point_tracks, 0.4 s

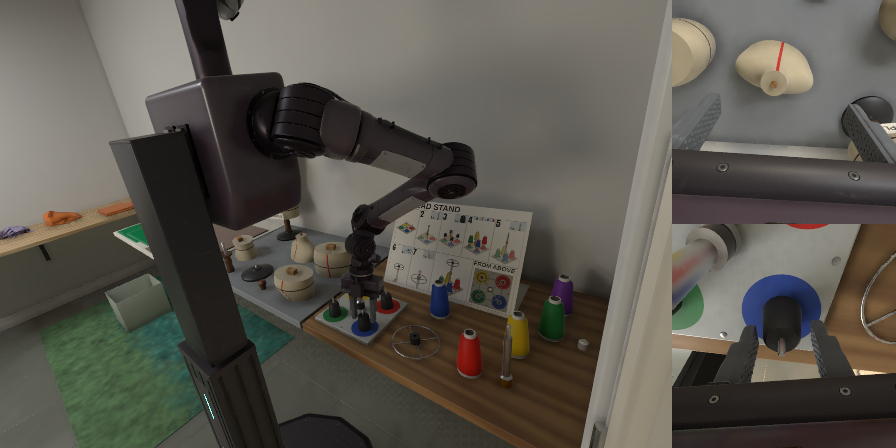R 79 261 931, 7 97 23, 88 5 -47, 46. L -220 -113 1338, 14 92 36, -72 -16 67, 110. Base. Camera 645, -14 -92 -37
0: (360.7, 275.4, 0.903)
1: (352.3, 312.6, 0.946)
2: (373.7, 316.9, 0.915)
10: (275.1, 166.5, 1.294)
11: (271.8, 193.8, 1.382)
12: (291.2, 196.9, 1.294)
base: (0.000, 0.000, 0.000)

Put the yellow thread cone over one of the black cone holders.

0: (360.3, 273.7, 0.901)
1: (351.9, 311.0, 0.945)
2: (373.3, 315.2, 0.914)
